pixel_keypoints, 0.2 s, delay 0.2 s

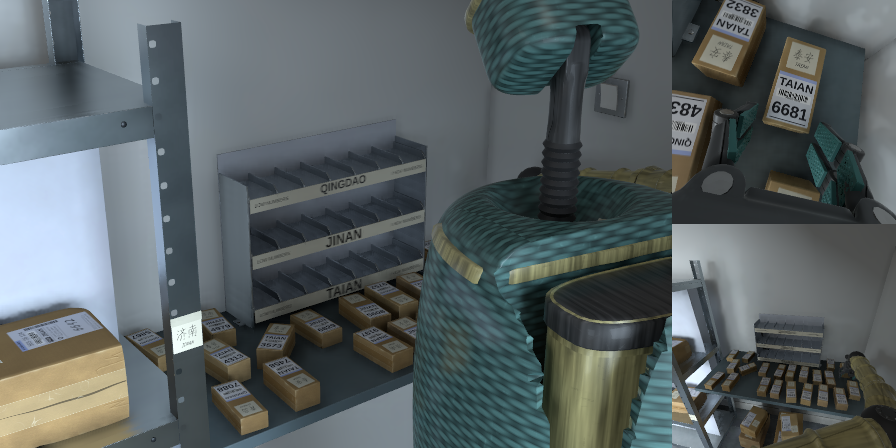R 400 71 2272, -25 69 67, 83 -20 52, 75. Base. Camera 910, -1 -94 -35

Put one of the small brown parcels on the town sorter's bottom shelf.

R678493500645550501673537500 B500500500
